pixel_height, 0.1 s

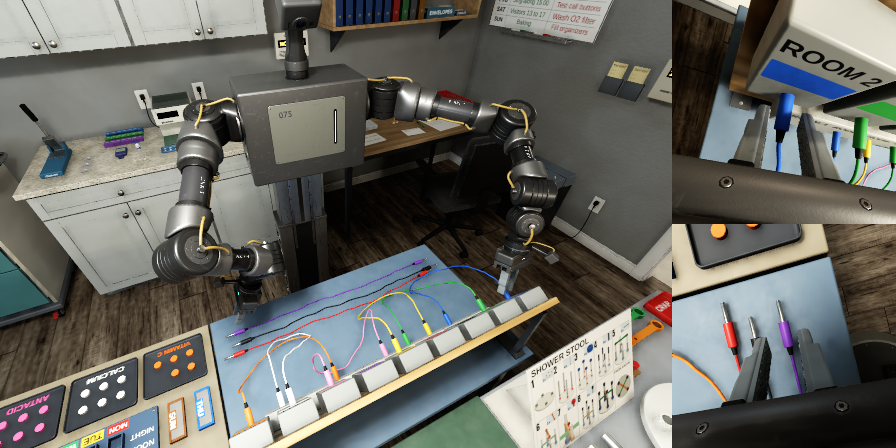R -320 857 576, -39 90 -16, -39 0 92, 27. L 482 735 583, -6 95 -31, -83 -22 -51, 27. Base. Camera 944, -1 64 77, 100 1 0

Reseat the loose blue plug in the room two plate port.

R237315087 L507290204500500500500 B500500500
